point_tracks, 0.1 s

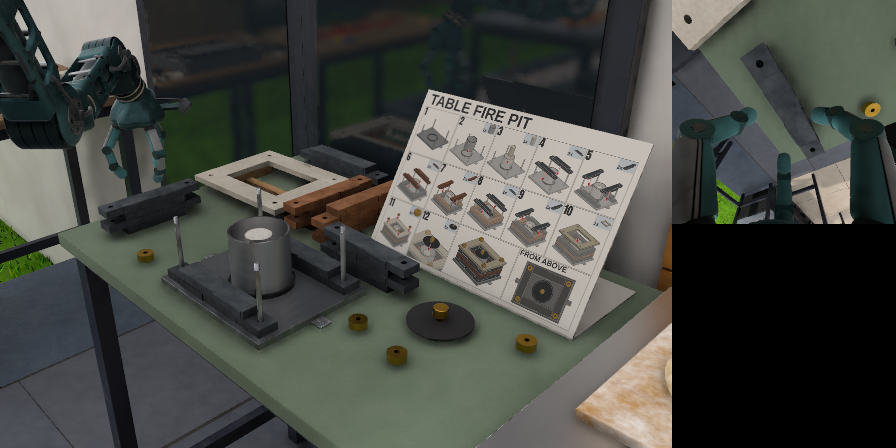R -373 -108 1365, 2 90 44, -29 42 -86, 72, tips 0 -44 152, 39 22 152, -38 22 152. Base. Camera 603, -2 -90 -44
0: (135.6, 108.2, 1.313)
1: (156.5, 159.6, 1.405)
2: (131.6, 176.4, 1.326)
3: (0.000, -0.044, 0.152)
4: (0.039, 0.022, 0.152)
5: (-0.038, 0.022, 0.152)
base: (0.000, 0.000, 0.000)

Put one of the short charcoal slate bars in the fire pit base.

0: (136.0, 119.1, 1.320)
1: (156.8, 169.5, 1.412)
2: (132.0, 186.8, 1.333)
3: (0.000, -0.045, 0.152)
4: (0.039, 0.023, 0.152)
5: (-0.039, 0.022, 0.152)
